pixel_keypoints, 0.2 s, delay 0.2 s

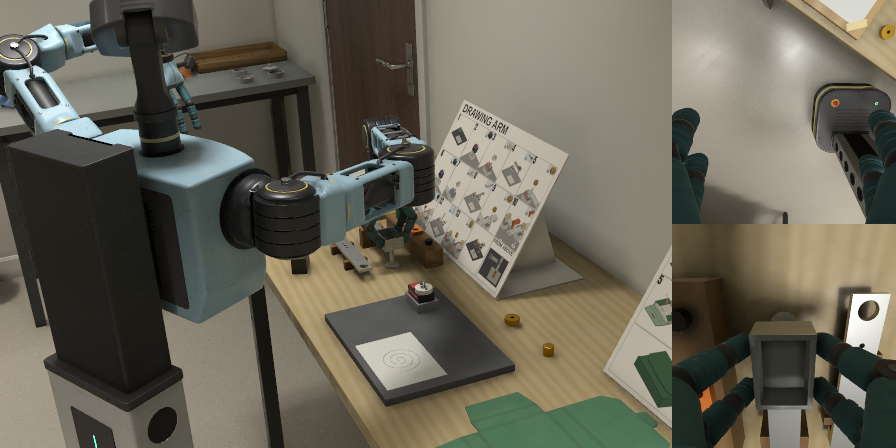R 108 24 1825, 8 91 41, -94 21 -27, 37, tips 19 -27 131, 19 26 131, -19 26 131, -19 -27 131. L -358 -219 1906, 8 91 40, 77 20 -61, 112, tips 19 66 131, 19 -66 131, -19 -66 131, -19 66 131. Base. Camera 830, -8 -91 -40

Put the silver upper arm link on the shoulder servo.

R549427490561506489543511492t500519493i500470488m500470488r500530488 L325265500354353500315341500 B500500500
